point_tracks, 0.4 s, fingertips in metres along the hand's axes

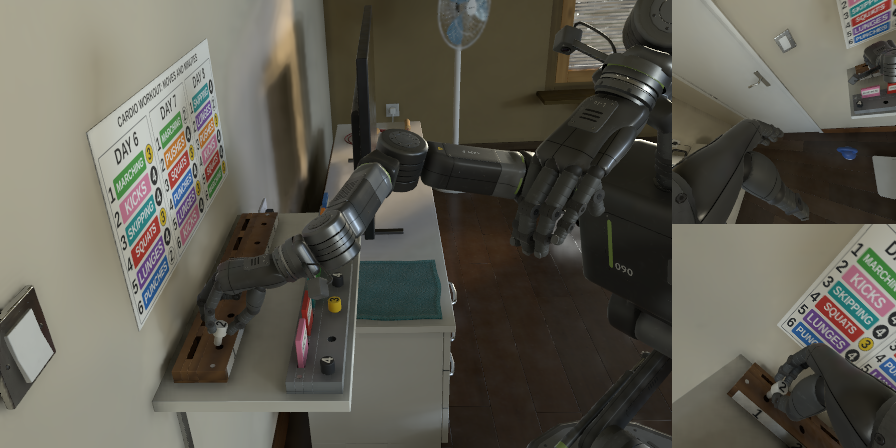R -180 158 966, -41 82 41, -91 -31 -28, 14, tips 15 31 124, 23 59 125, 6 61 125, -10 42 56, -22 42 51. L 245 -3 670, 7 88 46, 85 -29 44, 96, tips 15 12 123, 21 -106 124, 4 -106 125, -13 -107 122, -28 -104 102. Base. Camera 1501, -7 -89 -46
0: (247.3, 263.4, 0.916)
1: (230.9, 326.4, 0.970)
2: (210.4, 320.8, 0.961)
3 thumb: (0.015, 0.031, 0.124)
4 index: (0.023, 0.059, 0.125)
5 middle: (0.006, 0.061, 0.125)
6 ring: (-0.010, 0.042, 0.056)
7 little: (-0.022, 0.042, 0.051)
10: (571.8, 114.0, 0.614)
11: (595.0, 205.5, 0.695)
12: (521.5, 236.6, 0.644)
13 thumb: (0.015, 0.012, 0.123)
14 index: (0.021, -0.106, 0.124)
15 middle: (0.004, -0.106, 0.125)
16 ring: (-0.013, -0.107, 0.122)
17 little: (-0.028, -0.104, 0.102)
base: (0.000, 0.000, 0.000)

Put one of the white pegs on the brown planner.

0: (247.6, 268.4, 0.916)
1: (227.1, 328.6, 0.971)
2: (214.9, 325.1, 0.966)
3 thumb: (0.017, 0.052, 0.117)
4 index: (0.022, 0.050, 0.122)
5 middle: (0.005, 0.051, 0.121)
7 little: (-0.022, 0.041, 0.051)
10: (572.0, 113.7, 0.614)
11: (595.1, 205.3, 0.695)
12: (521.6, 236.3, 0.644)
